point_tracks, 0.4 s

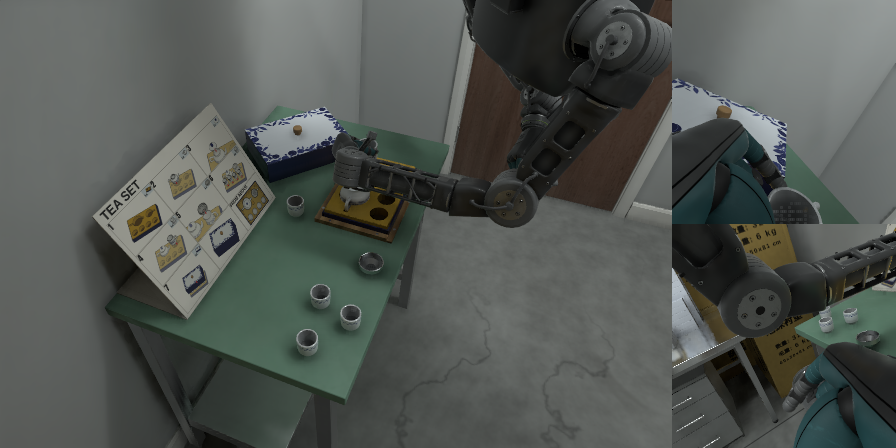R 466 -88 1196, 34 94 -6, -90 31 -30, 39, tips 15 10 124, 15 84 126, 6 43 74, -10 40 66. L 76 -204 1371, 59 -7 81, 72 50 -48, 30, tips 15 -15 124, 15 -77 126, 6 -45 63, -10 -43 56. Base. Camera 970, 0 -70 -72
0: (520.1, 135.7, 1.203)
1: (549.3, 180.8, 1.205)
2: (529.0, 188.2, 1.187)
3: (0.015, 0.010, 0.124)
4: (0.015, 0.084, 0.126)
5: (0.006, 0.043, 0.074)
6: (-0.010, 0.040, 0.066)
10: (337.3, 142.7, 1.274)
11: (371.3, 149.1, 1.359)
12: (356.9, 140.9, 1.383)
13: (0.015, -0.015, 0.124)
14: (0.015, -0.077, 0.126)
15: (0.006, -0.045, 0.063)
16: (-0.010, -0.043, 0.056)
base: (0.000, 0.000, 0.000)

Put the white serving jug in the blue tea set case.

0: (520.1, 135.8, 1.203)
1: (549.4, 180.8, 1.204)
2: (529.1, 188.2, 1.187)
5: (0.006, 0.044, 0.074)
6: (-0.010, 0.040, 0.065)
10: (337.5, 146.4, 1.296)
11: (369.9, 152.4, 1.381)
12: (360.5, 146.5, 1.399)
13: (0.017, -0.039, 0.120)
14: (0.017, -0.054, 0.121)
16: (-0.010, -0.044, 0.055)
